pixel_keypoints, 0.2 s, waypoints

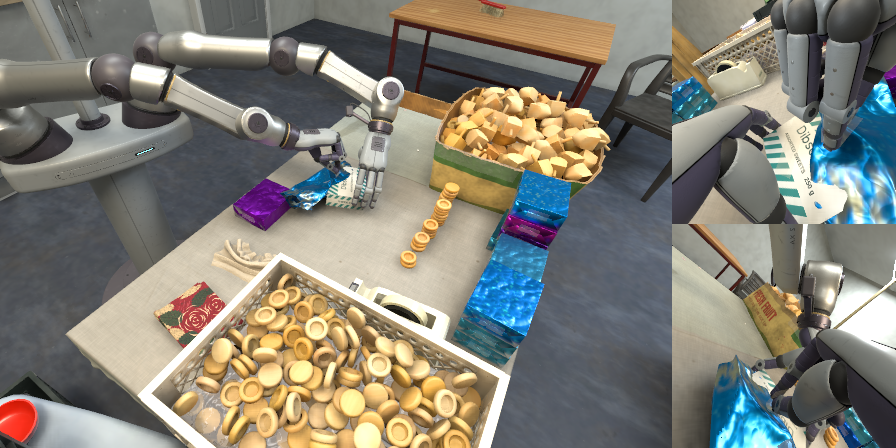R 4 -152 977, 43 66 61, 85 -52 -4, 0, tips 15 43 137, 23 53 137, 6 32 81, -11 28 70. L 65 -101 999, -21 72 67, 6 -67 74, 106, tips 17 19 131, 29 -124 132, 6 -121 134, -18 -118 133. Camera 657, 4 -71 -70

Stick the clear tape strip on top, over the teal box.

R481357504497416504506408504t502511497i499491496m500499498r500500500 L534388500523424500522465501t500494502i502512504m498503501r500500500
